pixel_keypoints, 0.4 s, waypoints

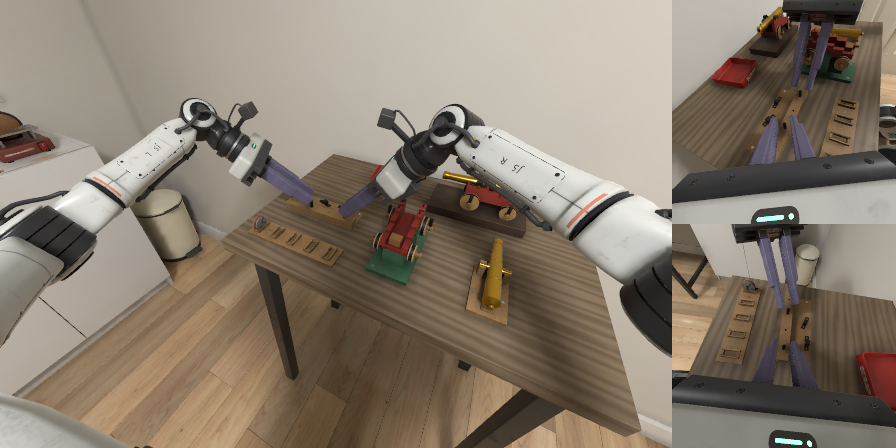R 28 -37 578, -58 39 72, 48 -55 68, 22. L -68 -68 615, 76 50 42, 2 63 -78, 22. Base. Head 22 39. Camera 390, 0 -78 -63

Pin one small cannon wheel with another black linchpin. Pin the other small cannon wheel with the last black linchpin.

R550442521508490519516475518 L426419519 B500500500 E500500
